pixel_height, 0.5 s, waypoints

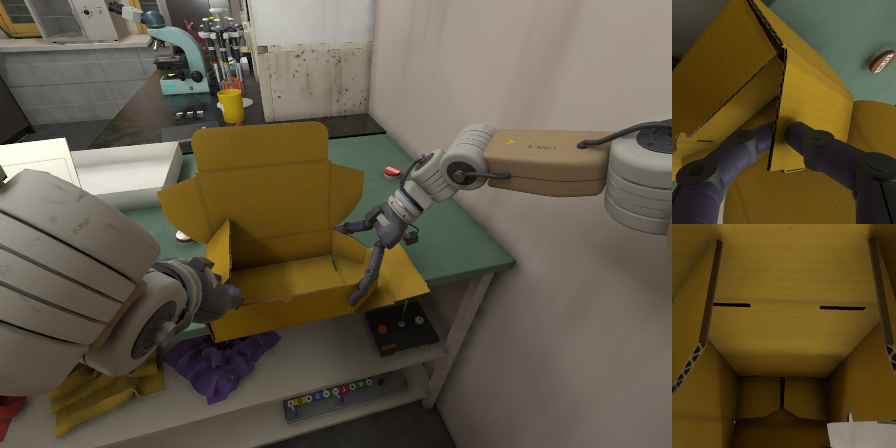R 8 417 405, -68 71 -18, 25 0 -97, 126, tips 0 -83 140, 0 82 140. L -164 333 290, -7 71 70, -86 -40 32, 0, tips 0 8 145, 0 -8 147. Base. Head -12 38. Camera 462, 0 62 79, 100 0 0

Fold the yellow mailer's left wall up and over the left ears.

R338265044500500500500t500516507i500478508 L230294110497549542557t500536500i500469499 B500500500
